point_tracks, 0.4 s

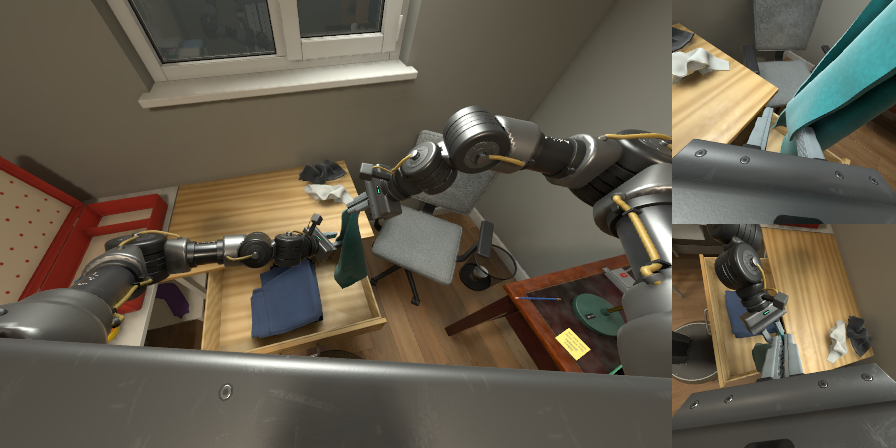R 42 -42 561, -61 28 75, -18 -96 22, 4. L 6 51 748, 63 -8 77, 63 63 -45, 31. Base. Head 3 54. Camera 1002, 0 -58 -81
0: (389.7, 187.4, 0.471)
1: (352.9, 211.0, 0.558)
2: (351.1, 201.9, 0.563)
10: (311.0, 243.6, 0.656)
11: (341.6, 243.5, 0.737)
12: (331.9, 233.2, 0.760)
base: (0.000, 0.000, 0.000)
head: (0.052, 0.948)

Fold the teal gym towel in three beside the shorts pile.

0: (389.7, 187.3, 0.471)
1: (352.9, 211.3, 0.558)
2: (350.9, 201.5, 0.563)
10: (313.2, 246.2, 0.651)
11: (340.8, 242.6, 0.739)
12: (336.8, 238.5, 0.749)
head: (0.049, 0.950)
